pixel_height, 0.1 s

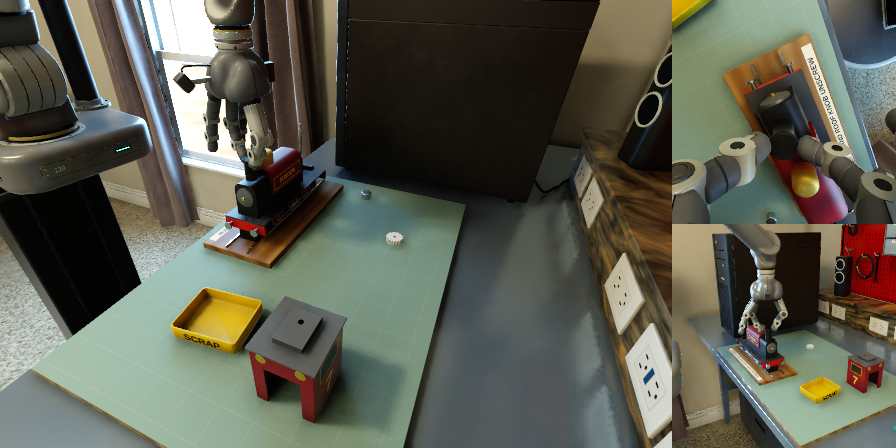R -158 255 615, 0 100 0, -63 0 77, 21, tips 0 -24 175, 30 94 176, 0 21 178, -30 95 176. Base. Camera 456, 1 55 83, 100 -2 0

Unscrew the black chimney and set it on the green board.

R247153201499516500501t500498500i500500500m500502500r500500500 B500500500
